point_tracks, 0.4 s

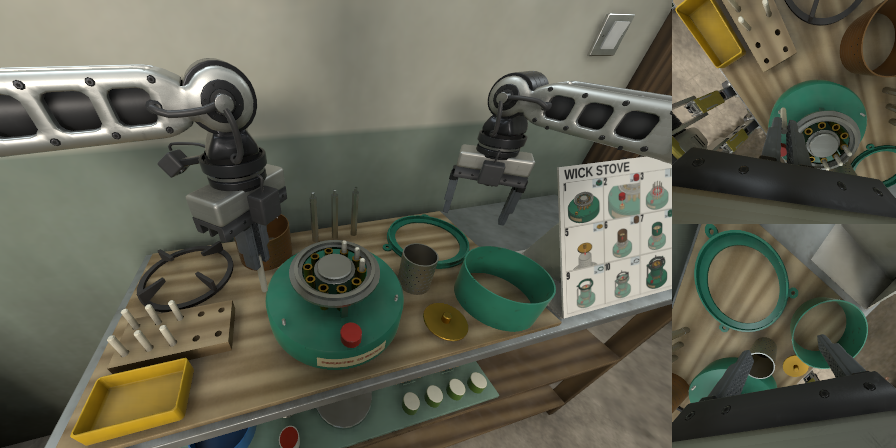R 274 -25 504, 0 82 58, 89 26 -37, 90. L -114 47 366, 0 82 57, 46 -51 73, 9. Base. Camera 453, 0 -82 -58
0: (495.1, 151.4, 0.435)
1: (444.0, 204.1, 0.524)
2: (504.7, 217.4, 0.484)
10: (238.0, 179.0, 0.297)
11: (262.6, 249.6, 0.377)
12: (248.9, 261.6, 0.356)
base: (0.000, 0.000, 0.000)

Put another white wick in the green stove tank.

0: (495.2, 151.3, 0.435)
1: (444.1, 204.1, 0.524)
2: (504.7, 217.4, 0.484)
10: (321.4, 165.2, 0.309)
11: (328.1, 236.6, 0.388)
12: (319.4, 246.7, 0.369)
